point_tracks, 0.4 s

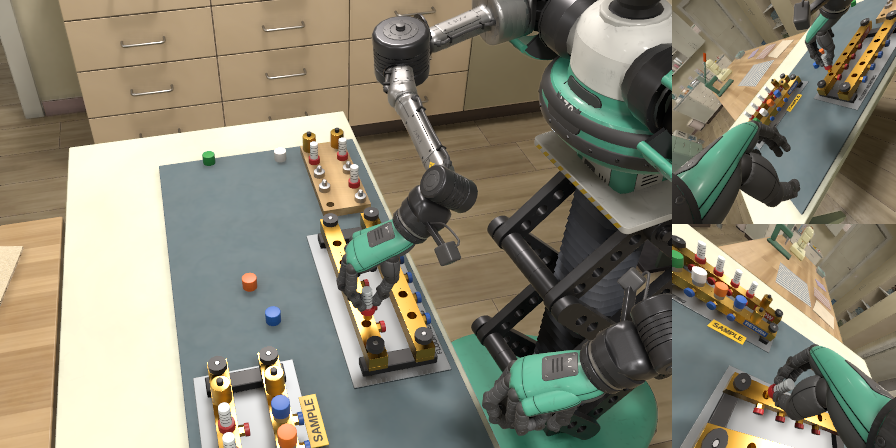R 49 114 1152, -2 75 66, -100 5 -8, 7, tips 16 35 124, 24 58 125, 6 58 125, -10 43 56, -22 42 51. L 235 235 920, 0 76 65, 98 13 -16, 42, tips 15 -18 124, 24 -75 126, 6 -75 125, -9 -40 66, -21 -39 60. Base. Camera 945, 0 -76 -65
0: (371.2, 239.5, 1.073)
1: (376.3, 297.6, 1.153)
2: (358.5, 298.5, 1.151)
3: (0.016, 0.035, 0.124)
4: (0.024, 0.058, 0.125)
5: (0.006, 0.058, 0.125)
6: (-0.010, 0.043, 0.056)
7: (-0.022, 0.042, 0.051)
10: (546.3, 353.0, 0.841)
11: (554.8, 421.4, 0.915)
12: (502.8, 412.6, 0.925)
13: (0.015, -0.018, 0.124)
14: (0.024, -0.075, 0.126)
15: (0.006, -0.075, 0.125)
16: (-0.009, -0.040, 0.066)
17: (-0.021, -0.039, 0.060)
base: (0.000, 0.000, 0.000)

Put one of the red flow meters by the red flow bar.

0: (370.9, 242.2, 1.078)
1: (373.4, 300.3, 1.157)
2: (360.3, 301.0, 1.155)
3: (0.016, 0.050, 0.119)
4: (0.023, 0.051, 0.122)
5: (0.006, 0.049, 0.121)
6: (-0.010, 0.043, 0.055)
7: (-0.021, 0.041, 0.051)
10: (546.2, 352.1, 0.842)
11: (554.5, 420.5, 0.915)
12: (502.9, 411.9, 0.925)
14: (0.023, -0.074, 0.126)
